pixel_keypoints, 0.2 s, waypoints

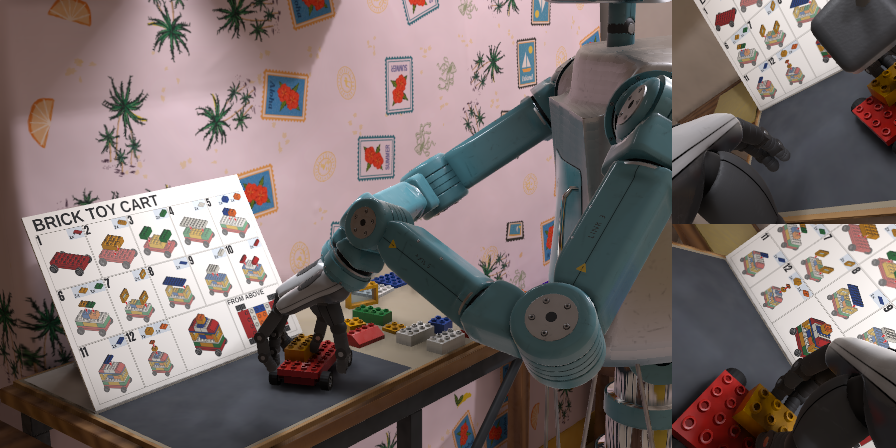R -54 183 1505, 1 97 24, -95 -7 30, 25, tips 15 26 124, 24 66 125, 6 66 125. L -39 186 1326, 2 97 24, 98 3 -22, 80, tips 16 1 124, 24 -95 126, 7 -94 125. Base. Camera 585, -2 -97 -23

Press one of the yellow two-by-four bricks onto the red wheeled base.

R463574504475687505457684503t504536485i498482494m499483493 L466578500506708499432700501t500500500i500499500m500499500 B500500500
